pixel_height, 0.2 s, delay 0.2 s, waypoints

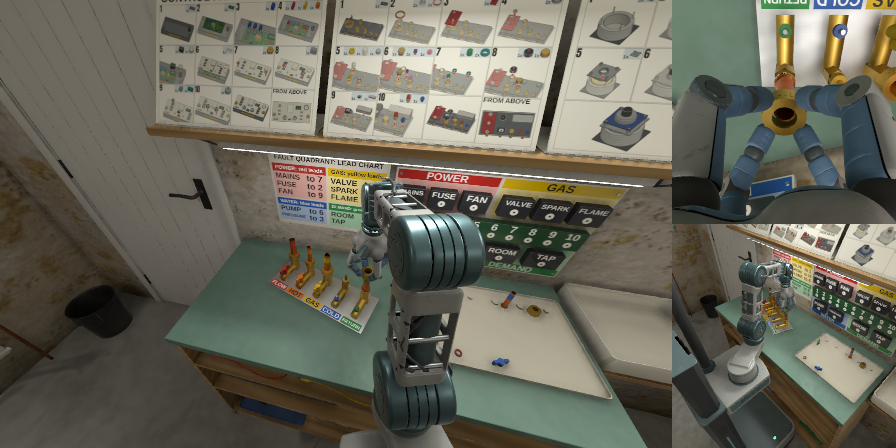R 100 566 499, 0 100 0, -24 0 97, 35, tips 0 -27 157, 27 0 157, 0 27 157, -27 0 157. Base. Camera 735, 0 61 79, 100 0 0

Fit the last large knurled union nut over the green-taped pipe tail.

R367270163500500500486t500515493i477502489m499477489r521502490 B500500500
